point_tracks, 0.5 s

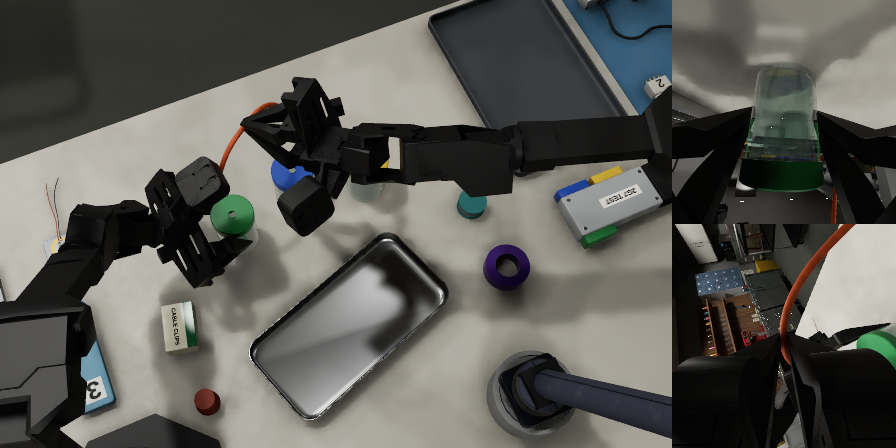R -98 -110 867, -87 -20 45, 25 60 76, 4. L -129 2 996, 62 -4 78, -48 -81 34, 51. Camera 959, 0 -39 -92
0: (341.6, 142.3, 0.813)
1: (245.3, 118.7, 0.858)
2: (252.4, 133.6, 0.876)
10: (162.4, 228.8, 0.902)
11: (224.2, 202.8, 1.008)
12: (248.1, 247.2, 0.984)

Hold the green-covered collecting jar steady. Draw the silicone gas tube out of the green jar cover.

0: (341.9, 141.8, 0.812)
1: (246.1, 120.0, 0.858)
2: (252.0, 132.4, 0.873)
10: (162.4, 228.7, 0.902)
11: (225.9, 205.8, 1.006)
12: (246.4, 244.0, 0.985)
